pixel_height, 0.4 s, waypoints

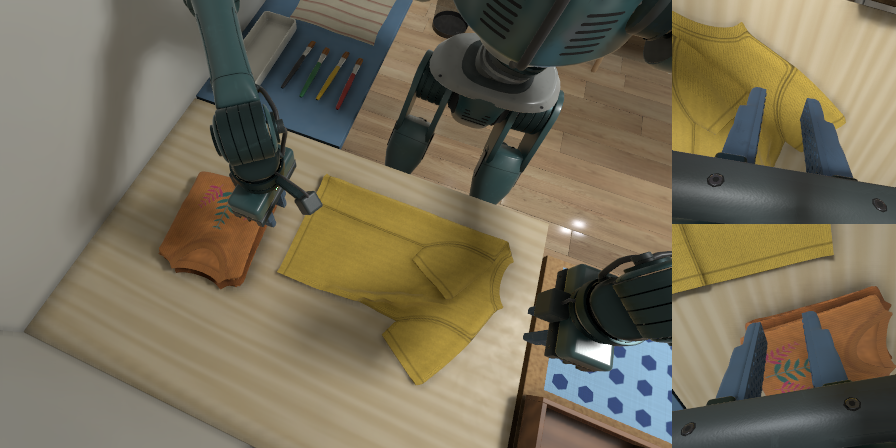R -97 523 238, 0 100 0, -39 0 -92, 29. L 296 502 50, 1 100 0, -38 0 -93, 29. Base. Camera 684, 1 93 38, 100 -1 0

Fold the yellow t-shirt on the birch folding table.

R273210161500500500500 L536324182500500500500 B509496500
